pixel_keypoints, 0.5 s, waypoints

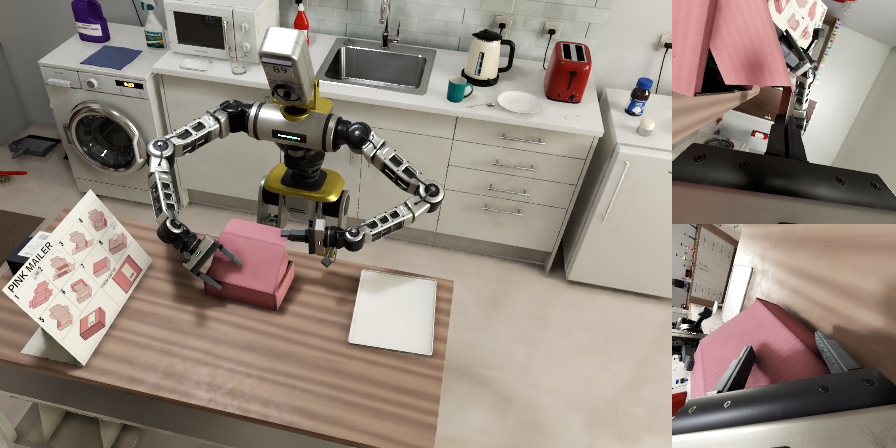R -321 148 1770, 75 62 23, -64 77 2, 84. L -154 34 1806, -100 -5 4, 1 -69 -72, 2. Base. Camera 1373, 3 -76 -65

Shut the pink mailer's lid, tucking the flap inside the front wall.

R359536501401555501381592501 L487537512448524511448531503
